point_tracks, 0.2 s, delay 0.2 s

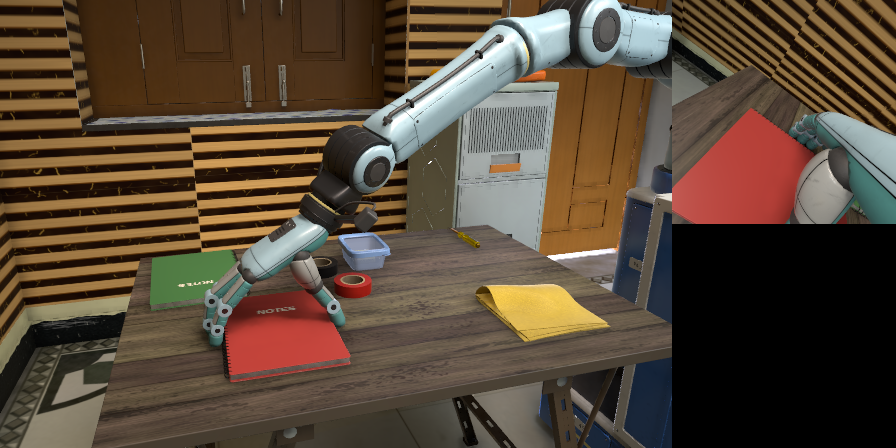R -81 148 714, 1 95 30, -96 9 -26, 114, tips 19 -29 138, 25 139 138, 4 139 140, -15 139 137, -34 133 115. Camera 911, -1 -95 -30
0: (272.7, 248.6, 0.678)
1: (323.4, 323.3, 0.731)
2: (227.3, 336.9, 0.697)
3: (0.019, -0.029, 0.138)
4: (0.025, 0.139, 0.138)
5: (0.004, 0.139, 0.140)
6: (-0.015, 0.139, 0.137)
7: (-0.034, 0.133, 0.115)

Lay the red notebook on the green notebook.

0: (272.9, 249.4, 0.679)
1: (323.8, 323.7, 0.732)
2: (227.9, 337.7, 0.698)
3: (0.018, -0.002, 0.147)
4: (0.025, 0.120, 0.146)
5: (0.005, 0.126, 0.144)
6: (-0.015, 0.134, 0.139)
7: (-0.034, 0.129, 0.118)
